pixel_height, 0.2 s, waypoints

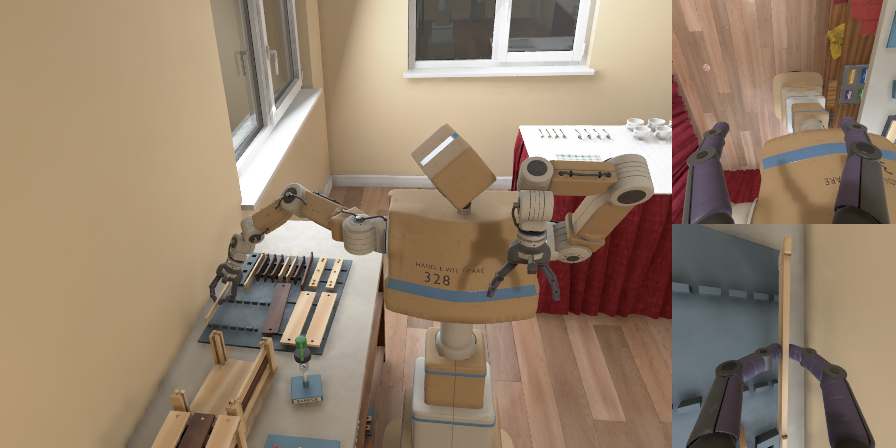R -485 1199 1569, -47 87 -16, -87 -44 21, 0, tips 0 -9 145, 0 8 145. L 389 832 1057, 0 100 0, -99 0 16, 126, tips 0 75 146, 0 -74 147. Base. Camera 1271, -3 50 86, 100 6 0

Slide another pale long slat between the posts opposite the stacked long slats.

R216296087499500501499t500526484i500464475 L522293439500500500500 B499500500
